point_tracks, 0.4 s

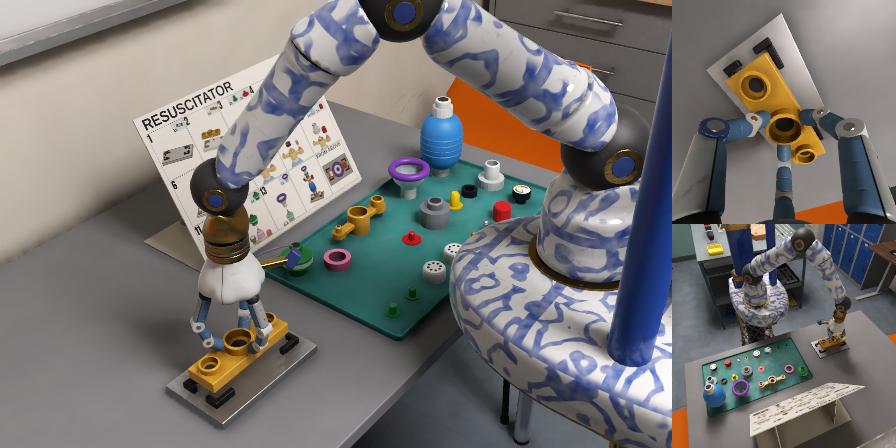R -140 163 1142, 3 84 55, -17 54 -82, 38, tips 0 -25 145, 24 14 146, -25 15 146. Base. Camera 833, -3 -83 -55
0: (229.5, 268.7, 1.077)
1: (243.6, 322.7, 1.166)
2: (232.6, 349.4, 1.118)
3: (0.000, -0.025, 0.145)
4: (0.024, 0.014, 0.146)
5: (-0.025, 0.015, 0.146)
base: (0.000, 0.000, 0.000)

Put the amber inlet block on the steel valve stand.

0: (231.1, 269.7, 1.079)
1: (243.2, 327.0, 1.163)
2: (235.0, 346.8, 1.127)
3: (0.000, 0.002, 0.131)
4: (-0.014, -0.005, 0.120)
5: (0.012, -0.007, 0.120)
base: (0.000, 0.000, -0.001)
